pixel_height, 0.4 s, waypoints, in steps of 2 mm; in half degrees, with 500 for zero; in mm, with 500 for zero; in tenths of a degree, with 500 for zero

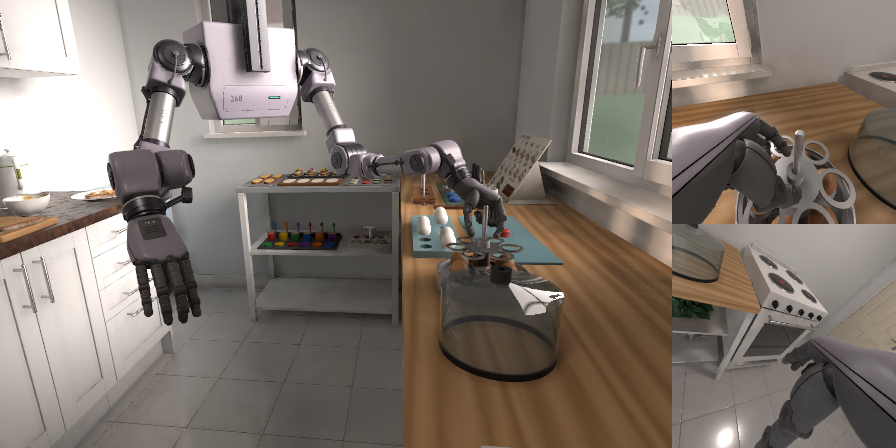R -267 290 616, 0 100 0, 60 0 -80, 96, tips 15 -12 123, 26 105 124, 5 106 125, -16 106 122, -40 102 103. L 333 293 926, -16 84 -52, -98 -8 18, 24, tips 15 -20 125, 23 -73 126, 5 -43 74, -11 -40 66, -27 -38 59. Base. Camera 1276, -1 27 96, 100 4 0

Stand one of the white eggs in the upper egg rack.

R177298493 L467214492502455500509t500506500i501494500m500500500r500500499l500500499 B500500500
